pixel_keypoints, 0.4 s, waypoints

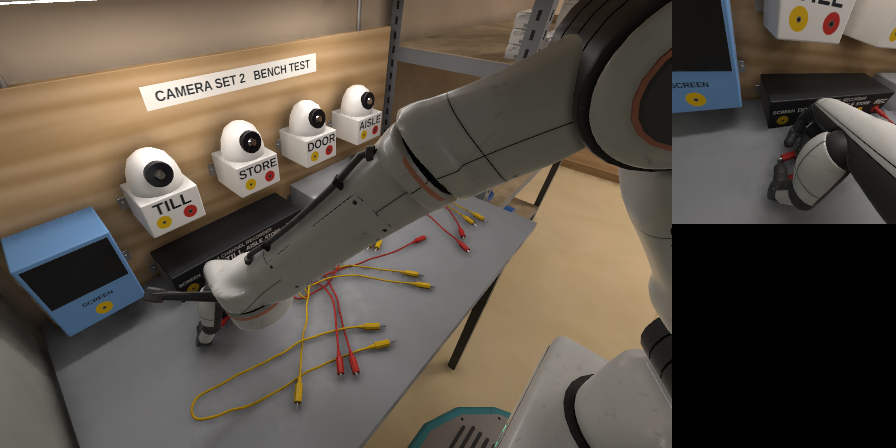R -261 192 632, -43 76 49, -20 -61 77, 18, tips 25 39 154, 24 95 156, 8 62 105, -14 57 94, -30 56 85. Base. Camera 1344, 0 -78 -63

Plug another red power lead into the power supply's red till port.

R390576518375650513377623519t499500501i500500500m500500500r500500500l500500500 B500500500
